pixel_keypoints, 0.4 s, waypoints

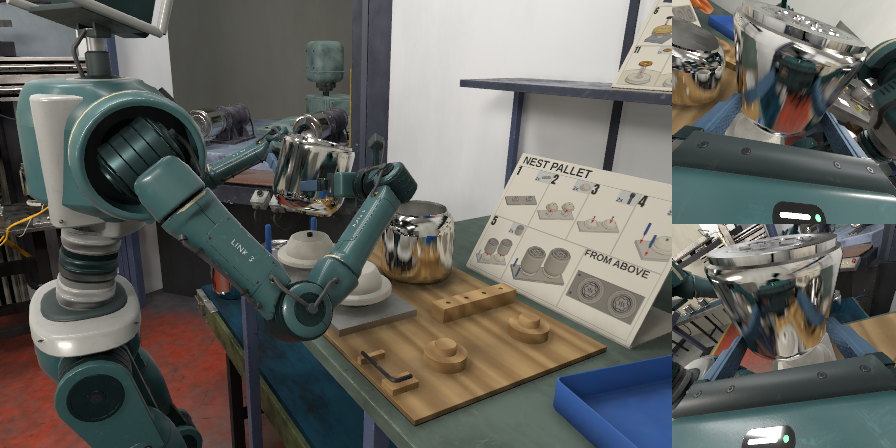R -14 -77 1112, -57 -3 82, 82 -2 57, 110. L -81 -116 1229, 31 50 -81, -88 -17 -44, 110. Base. Camera 497, 0 -95 -31

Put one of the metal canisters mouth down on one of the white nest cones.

R519476519463498526512471517 L452423498438467511491460500 B500500500
